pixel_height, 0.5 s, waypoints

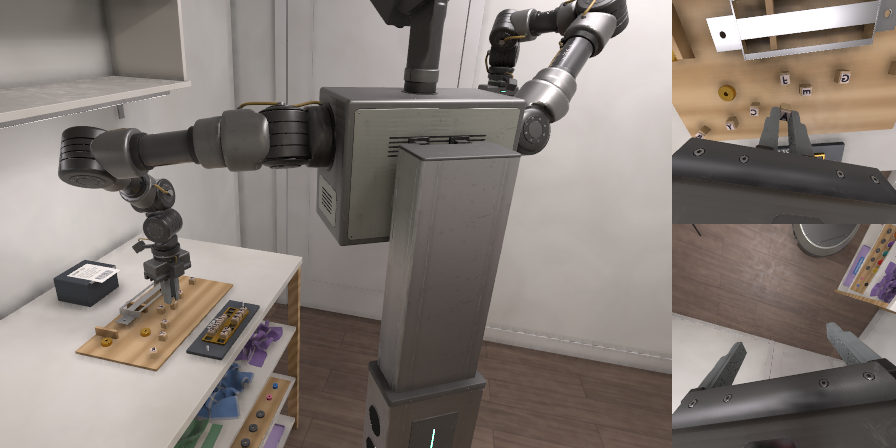R 483 251 1385, 0 100 0, -96 0 -30, 110. L -409 673 1036, 0 100 0, 53 0 85, 13. Base. Camera 742, 2 39 92, 100 -4 0

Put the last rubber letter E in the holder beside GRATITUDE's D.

R490126491 L173306039500500500496 B500500500
